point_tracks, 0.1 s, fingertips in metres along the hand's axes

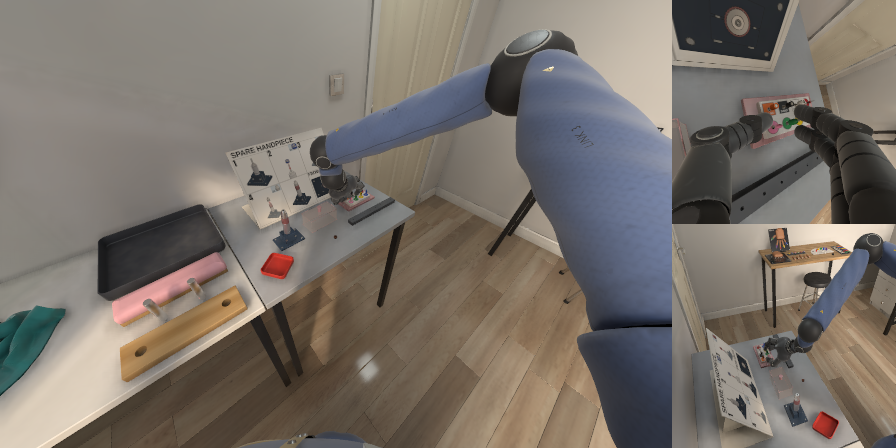R 57 -128 949, 25 6 97, 79 -59 -16, 28, tips 0 -26 176, 15 22 178, -15 26 178. Base. Camera 597, 0 -75 -66
0: (342.2, 186.6, 0.833)
1: (343.8, 196.2, 0.952)
2: (352.9, 189.3, 0.945)
3 thumb: (0.000, -0.026, 0.176)
4 index: (0.015, 0.022, 0.178)
5 middle: (-0.015, 0.026, 0.178)
base: (0.000, 0.000, 0.000)

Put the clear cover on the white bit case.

0: (345.6, 183.1, 0.817)
1: (342.0, 194.6, 0.937)
2: (354.5, 185.8, 0.933)
3 thumb: (0.000, -0.034, 0.176)
4 index: (0.015, 0.032, 0.177)
5 middle: (-0.015, 0.033, 0.178)
